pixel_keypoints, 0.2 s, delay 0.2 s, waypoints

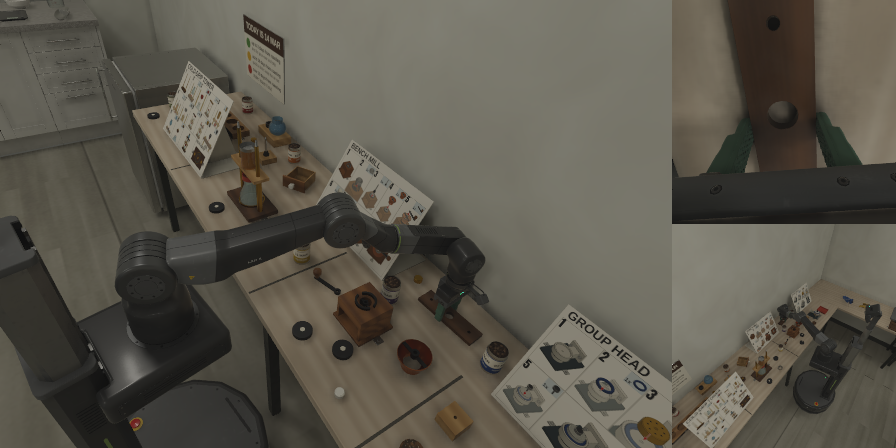R 327 260 1239, -7 77 63, -79 34 -50, 57. Base. Camera 982, 7 -77 -64

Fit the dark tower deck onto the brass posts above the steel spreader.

R619588499616621497601636501 B500501500
